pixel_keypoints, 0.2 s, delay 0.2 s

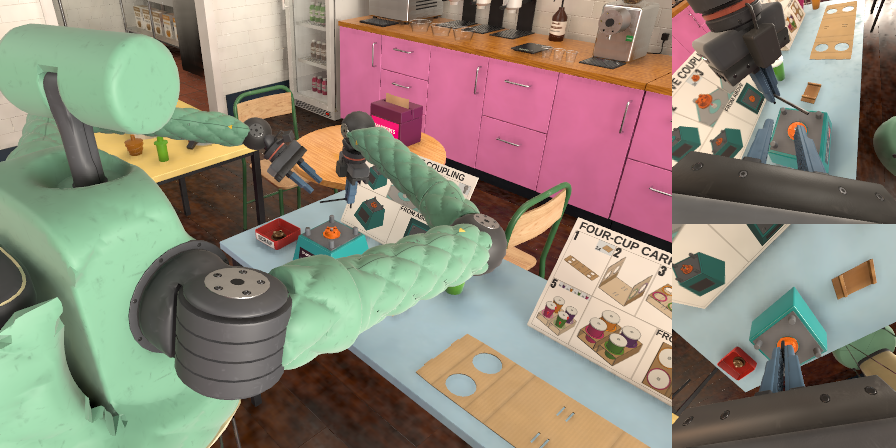R 39 -72 1497, -9 82 56, 33 55 -76, 4. L -63 -111 1496, 75 65 10, -57 72 -39, 30. Base. Camera 946, -1 -86 -51

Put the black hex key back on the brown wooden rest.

R543400498531453497536457506 L466406507497452505507430487
